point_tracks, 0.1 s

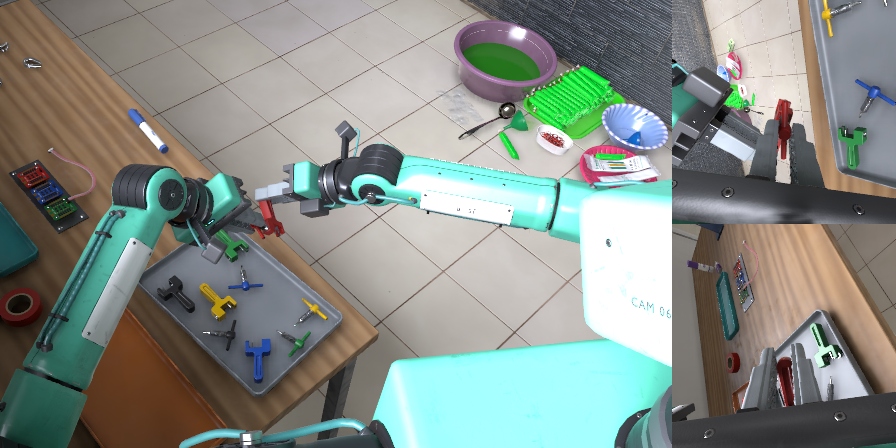R -113 -46 1086, -84 13 53, 54 21 81, 14. L -130 -2 1021, 52 19 83, -76 55 35, 11. Camera 964, 10 -63 -77
0: (327.4, 183.5, 1.023)
1: (259.6, 192.6, 1.072)
2: (272.6, 197.7, 1.100)
10: (196.5, 205.8, 0.921)
11: (243.5, 227.5, 1.026)
12: (258.0, 216.3, 1.015)

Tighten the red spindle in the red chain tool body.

0: (327.6, 183.0, 1.023)
1: (262.6, 193.5, 1.078)
2: (270.3, 196.6, 1.094)
10: (196.4, 205.8, 0.920)
11: (246.0, 225.0, 1.024)
12: (255.6, 219.0, 1.016)
